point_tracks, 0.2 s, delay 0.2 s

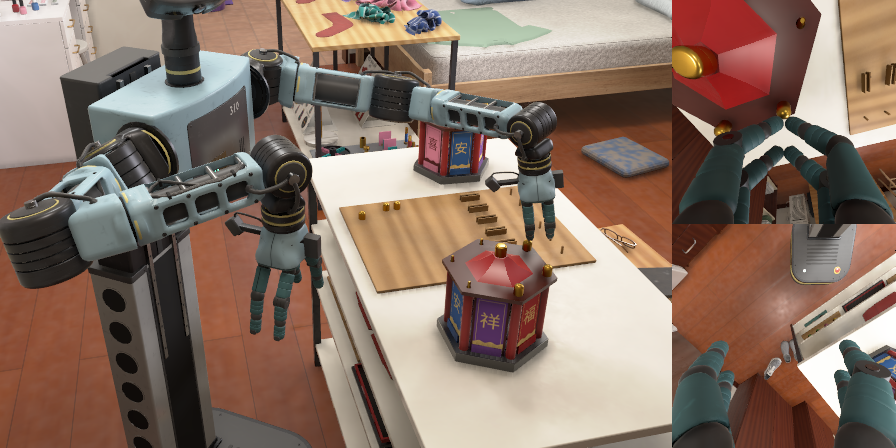R -70 113 1107, 1 86 52, 40 -48 78, 112, tips 19 -66 131, 19 66 131, -19 66 131, -19 -66 131. L 390 13 1456, 19 85 49, 14 -51 85, 1, tips 18 9 130, 19 -8 131, -19 -8 131, -19 8 131. Base. Camera 979, -1 -86 -51
0: (283.3, 230.7, 1.045)
1: (266.0, 327.1, 1.055)
2: (306.6, 276.7, 1.159)
3: (0.019, -0.066, 0.131)
4: (0.019, 0.066, 0.131)
5: (-0.019, 0.066, 0.131)
6: (-0.019, -0.066, 0.131)
10: (534.3, 174.4, 1.397)
11: (537.8, 226.8, 1.465)
12: (538.8, 232.5, 1.447)
13: (0.018, 0.009, 0.130)
14: (0.019, -0.008, 0.131)
15: (-0.019, -0.008, 0.131)
16: (-0.019, 0.008, 0.131)
base: (0.000, 0.000, 0.000)

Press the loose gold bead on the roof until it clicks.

0: (283.4, 230.5, 1.045)
1: (266.1, 326.9, 1.056)
2: (306.6, 276.6, 1.159)
10: (533.8, 181.8, 1.406)
11: (537.0, 233.8, 1.472)
12: (538.0, 239.3, 1.456)
13: (0.019, 0.005, 0.130)
14: (0.019, -0.002, 0.129)
15: (-0.019, -0.001, 0.129)
16: (-0.019, 0.001, 0.129)
